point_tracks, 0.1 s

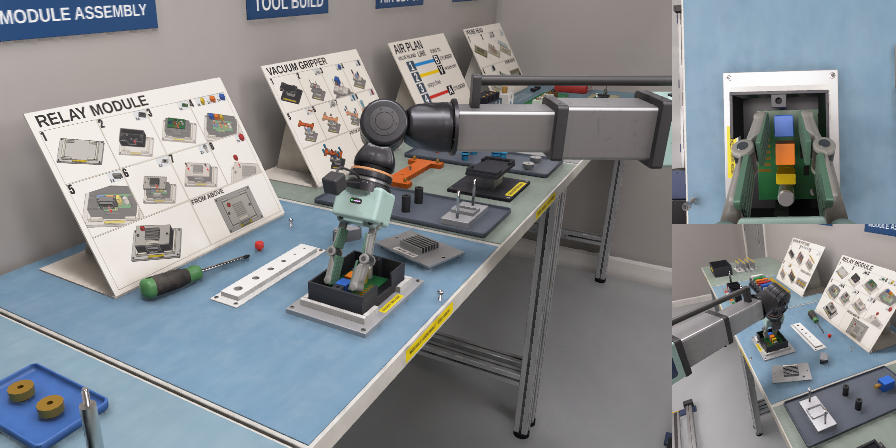R 13 78 893, -25 97 -7, -85 -18 49, 28. Camera 446, -1 -93 -37
0: (364.5, 196.8, 0.902)
1: (358.8, 280.7, 0.881)
2: (330.0, 273.3, 0.905)

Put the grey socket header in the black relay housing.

0: (364.9, 186.6, 0.900)
1: (359.0, 270.5, 0.880)
2: (330.2, 263.2, 0.903)
